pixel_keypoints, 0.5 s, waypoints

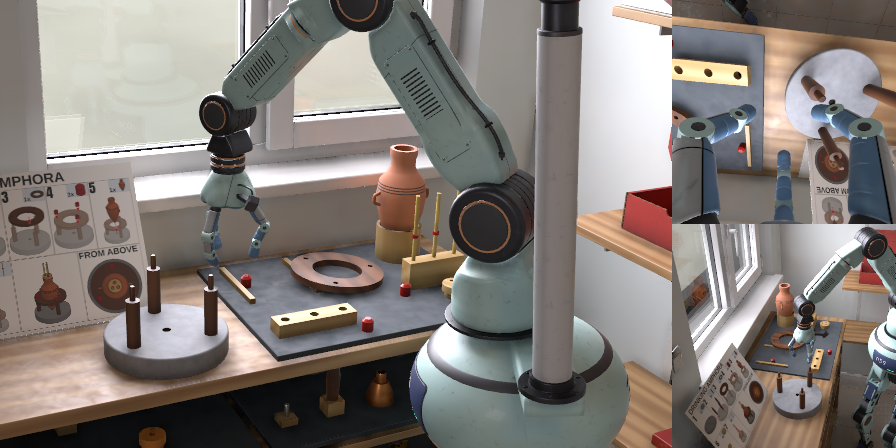R -192 46 1721, -4 94 35, -100 -2 -6, 71, tips 0 -44 147, 38 22 147, -38 22 147. Base. Camera 830, 4 -94 -35

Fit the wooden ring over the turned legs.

R450427599469514603422517588t500499500i501501500m498501500 B500500500
